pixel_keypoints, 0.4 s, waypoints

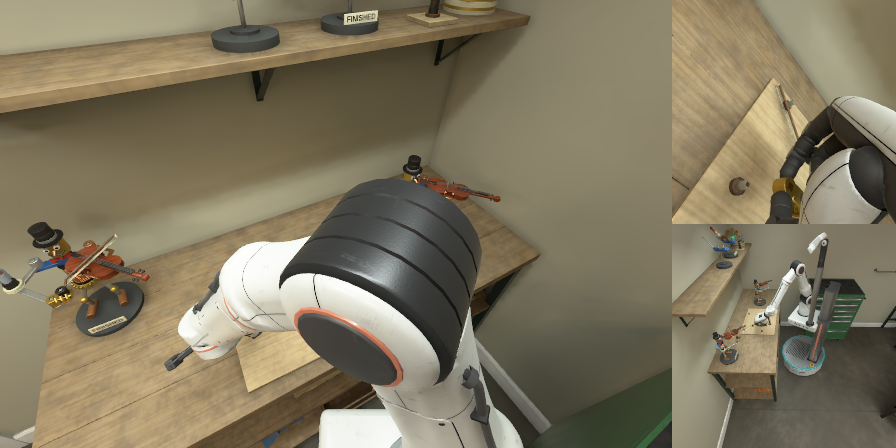R -211 243 783, 27 58 77, -45 -64 63, 6, tips 24 46 154, 26 83 157, 9 64 89, -14 61 80, -31 60 72. Base. Head 0 45. Camera 803, 0 -71 -71

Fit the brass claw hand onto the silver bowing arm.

R426572489448608493445599487t501510496i502488494m500500500r499501499l501500500
